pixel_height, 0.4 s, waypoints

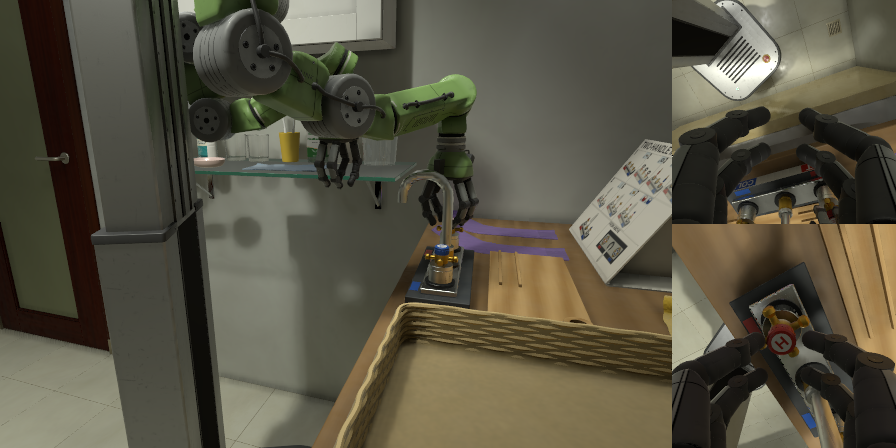R 239 229 884, 0 100 0, 71 0 -70, 31, tips 18 -23 147, 18 24 147, -18 23 147, -18 -23 147. L 5 154 967, 0 100 0, 64 0 77, 24, tips 18 20 147, 18 -20 147, -18 -20 147, -18 20 147. Base. Camera 345, 0 26 97, 100 1 0

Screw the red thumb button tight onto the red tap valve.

R449219116500450500499t500500500i500501500m500500500r500501500 L338180191500500500501t500500501i500500500m500500500r500500500
